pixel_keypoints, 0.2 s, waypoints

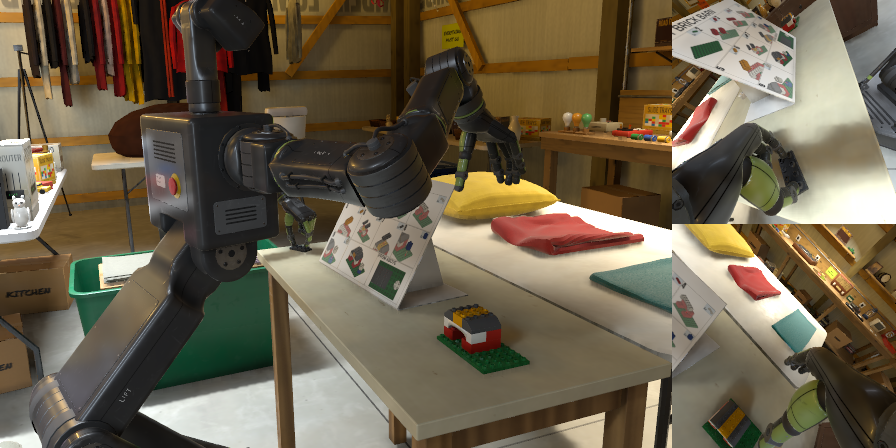R 266 -78 1095, 3 97 23, 82 -16 55, 96, tips 15 -12 123, 21 106 124, 4 106 125, -13 107 122, -28 104 102. L -107 58 1816, 5 97 22, -77 -11 62, 24, tips 15 -20 122, 16 -71 122, 6 -45 63, -10 -43 56, -22 -42 51. Base. Camera 496, -3 -97 -23

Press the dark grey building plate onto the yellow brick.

R646335500622441499665430499 L461472500459529498467531503t501493499i500503500m500501500r499501501l501501501 B500500501
